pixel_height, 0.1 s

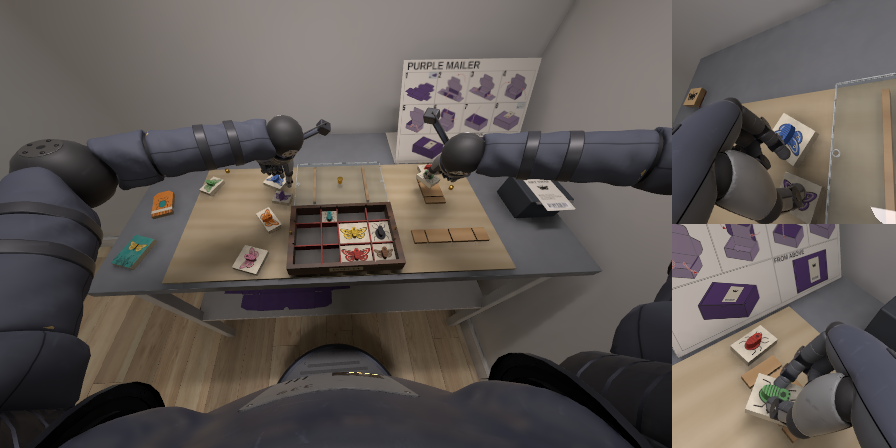R 265 427 479, -24 90 36, 84 0 54, 0, tips 16 37 124, 16 59 125, 6 45 63, -10 43 57, -22 42 52. L -145 446 479, 1 100 0, 58 0 -82, 14, tips 15 -26 125, 15 -68 125, 7 -43 74, -10 -40 66, -21 -39 60. Base. Camera 522, 0 81 58, 100 0 0

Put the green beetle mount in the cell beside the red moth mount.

R419179097500460501499t502510497i501490497m500500500r500500499l500500500 L277173068500467501499t500500500i500500500m500500500r500500500l500500500 B500500500
